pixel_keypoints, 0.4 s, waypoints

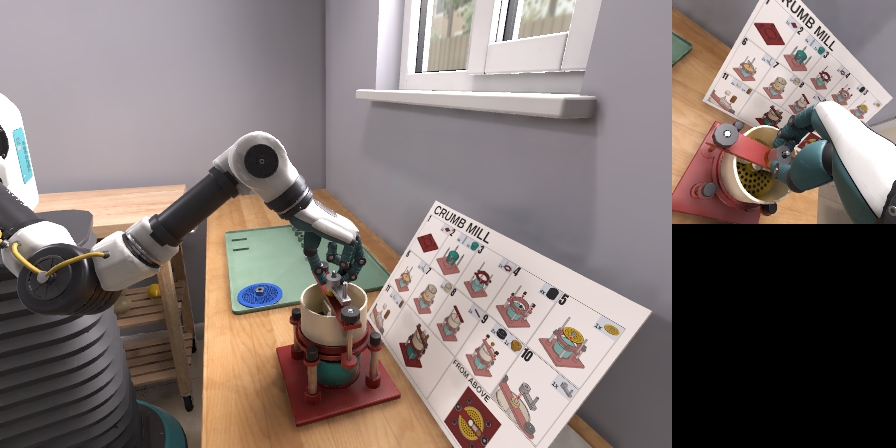R -5 85 585, 1 94 33, 98 -7 18, 15, tips 14 32 124, 24 60 125, 6 63 125, -10 43 56, -22 42 51. Base. Camera 490, 1 -93 -36

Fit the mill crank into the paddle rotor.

R495471500482578499509574502t500494500i500506500m500506500r500500500l500500500 B500500500
